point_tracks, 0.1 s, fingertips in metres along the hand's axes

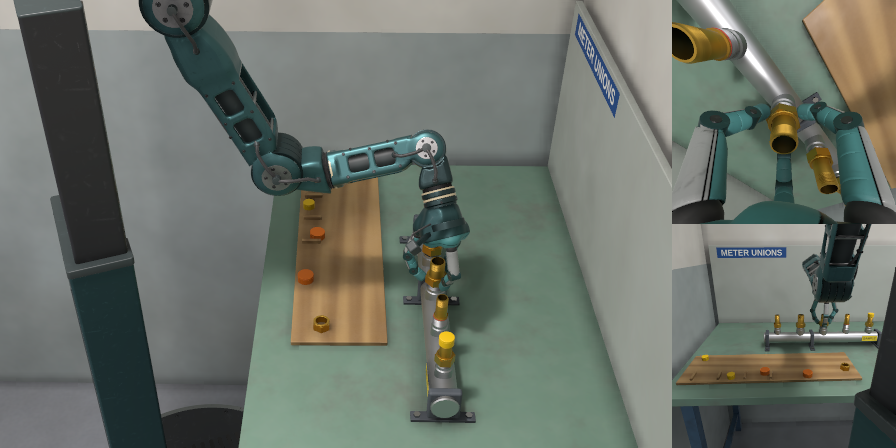R 186 94 1597, 0 80 60, -38 -55 74, 37, tips 0 -27 152, 23 13 152, -23 13 152. Base. Camera 1960, 0 -80 -60
0: (440.7, 221.7, 1.525)
1: (443.1, 283.1, 1.576)
2: (428.6, 264.7, 1.618)
3 thumb: (0.000, -0.027, 0.152)
4 index: (0.023, 0.013, 0.152)
5 middle: (-0.023, 0.013, 0.152)
base: (0.000, 0.000, 0.000)

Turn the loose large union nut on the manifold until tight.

0: (440.7, 221.6, 1.525)
1: (449.7, 280.4, 1.582)
2: (422.1, 267.2, 1.612)
3 thumb: (0.000, -0.030, 0.152)
4 index: (0.024, 0.014, 0.152)
5 middle: (-0.024, 0.014, 0.152)
